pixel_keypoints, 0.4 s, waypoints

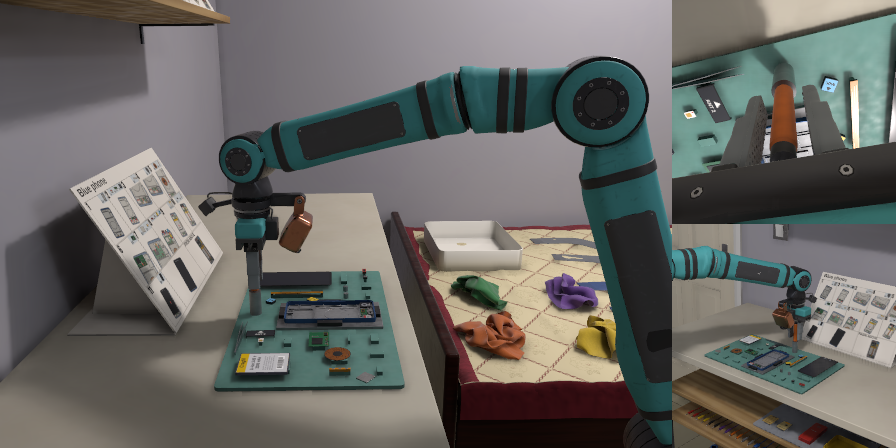R -148 99 1060, 1 96 28, -1 -28 96, 31. Base. Camera 1274, -1 -96 -29

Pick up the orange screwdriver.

R415485500417582514419576486 B500499500
